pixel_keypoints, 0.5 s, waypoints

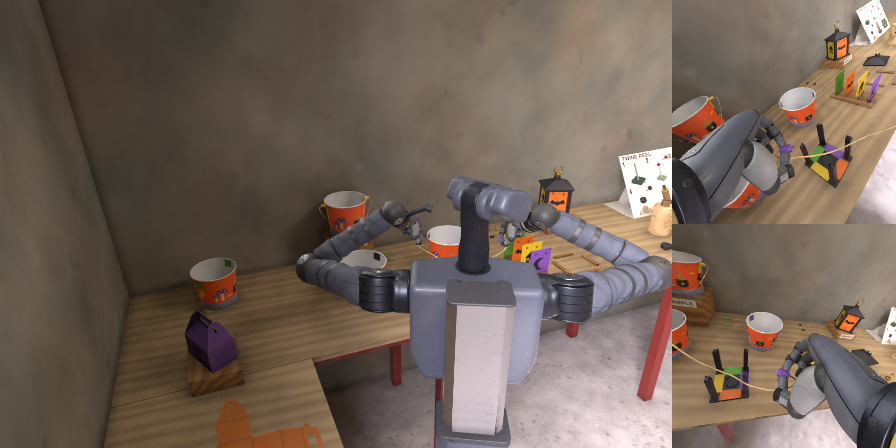R 538 58 1581, -31 75 58, 16 -57 81, 2, tips 18 34 106, 19 56 107, 6 45 62, -10 43 56, -22 41 51. L 286 56 1630, 41 79 46, -17 56 -81, 1, tips 18 -34 106, 19 -55 108, 7 -45 63, -10 -43 56, -22 -42 51. Base. Camera 1063, -7 -90 -43

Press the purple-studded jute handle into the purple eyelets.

R682483500663527502662523497t501507497i501493496m500500500r499500500l500500500 L571481498583525501583522496t501483490i504517489m500500500r500500501l500500500 B547497424
